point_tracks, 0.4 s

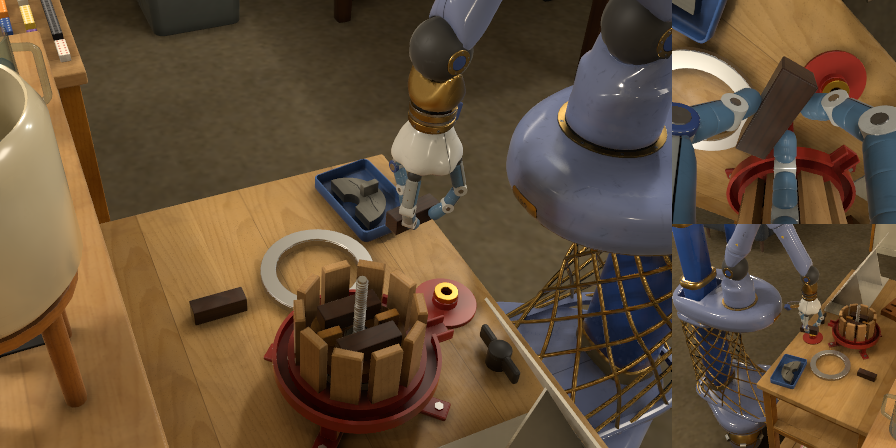R 114 -19 1080, -3 74 68, 55 58 -60, 30, tips 0 -27 147, 18 11 146, -18 11 146. Base. Camera 843, 3 -74 -68
0: (427.7, 138.9, 0.999)
1: (407.0, 199.1, 1.095)
2: (429.2, 219.7, 1.065)
3: (0.000, -0.027, 0.147)
4: (0.018, 0.011, 0.146)
5: (-0.018, 0.011, 0.146)
base: (0.000, 0.000, 0.000)

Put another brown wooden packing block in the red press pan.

0: (399.2, 136.2, 0.890)
1: (377.8, 211.4, 0.975)
2: (404.9, 218.0, 0.967)
3: (0.000, -0.021, 0.145)
4: (0.019, 0.008, 0.145)
5: (-0.019, 0.008, 0.146)
